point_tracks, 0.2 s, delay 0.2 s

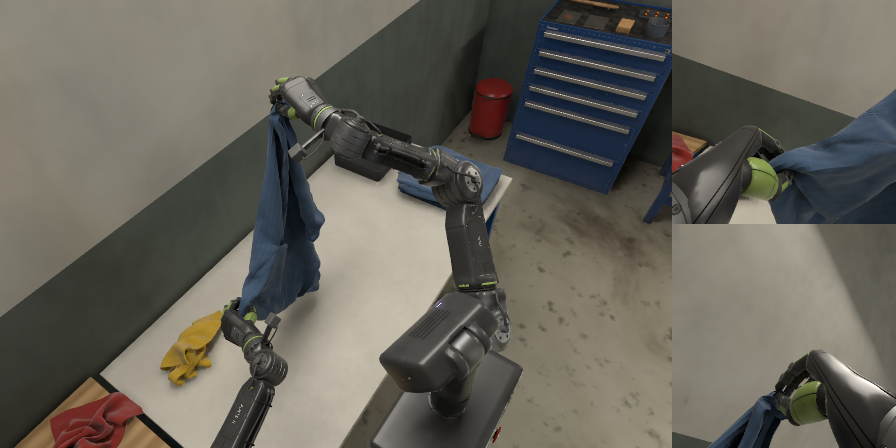R -124 -259 999, -50 -8 86, -40 -86 -31, 1, tips 16 43 122, 21 59 125, 4 58 125, -13 54 122, -28 55 109. L -227 203 1170, 7 -33 94, 96 27 2, 0, tips 16 -43 122, 21 -59 125, 4 -58 124, -13 -54 122, -28 -57 109. Base. Camera 1294, -6 -68 -73
0: (302.2, 94.5, 0.895)
1: (280.1, 108.0, 1.002)
2: (275.9, 99.1, 0.996)
3: (0.016, 0.043, 0.122)
4: (0.021, 0.059, 0.125)
5: (0.004, 0.058, 0.125)
6: (-0.013, 0.054, 0.122)
7: (-0.028, 0.055, 0.109)
10: (232.2, 329.1, 1.058)
11: (249.4, 304.1, 1.171)
12: (241.7, 302.0, 1.170)
13: (0.016, -0.043, 0.122)
14: (0.021, -0.059, 0.125)
15: (0.004, -0.058, 0.124)
16: (-0.013, -0.054, 0.122)
17: (-0.028, -0.057, 0.109)
base: (0.000, 0.000, 0.000)

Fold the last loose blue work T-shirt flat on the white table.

0: (313.4, 92.7, 0.906)
1: (289.8, 107.8, 1.012)
2: (285.6, 99.3, 1.006)
3: (0.016, 0.051, 0.119)
4: (0.021, 0.052, 0.123)
5: (0.004, 0.055, 0.124)
7: (-0.027, 0.056, 0.109)
10: (219.3, 329.0, 1.000)
11: (235.7, 307.3, 1.118)
12: (227.9, 304.4, 1.116)
13: (0.016, -0.050, 0.119)
14: (0.021, -0.051, 0.123)
